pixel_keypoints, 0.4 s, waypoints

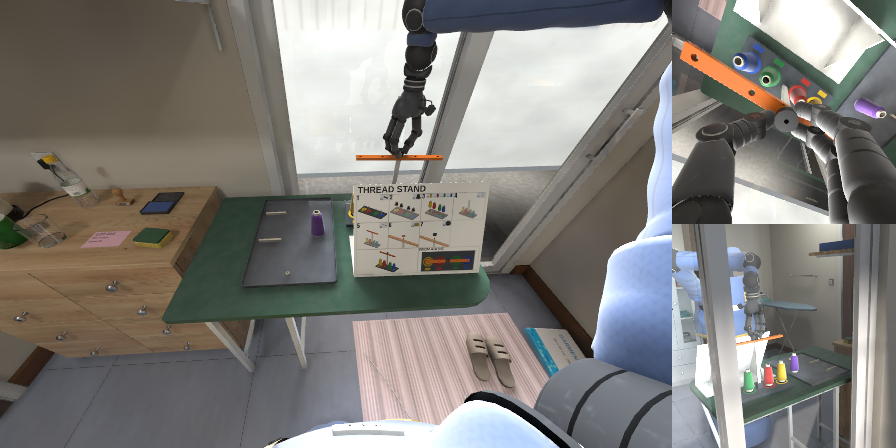R 223 -256 767, 0 74 68, -87 34 -37, 20, tips 0 -21 176, 15 22 178, -15 20 178. Base. Camera 637, 0 -73 -68

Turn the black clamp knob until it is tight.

R571331496568389484560387509t500518493i500485495m500486495 B500500500
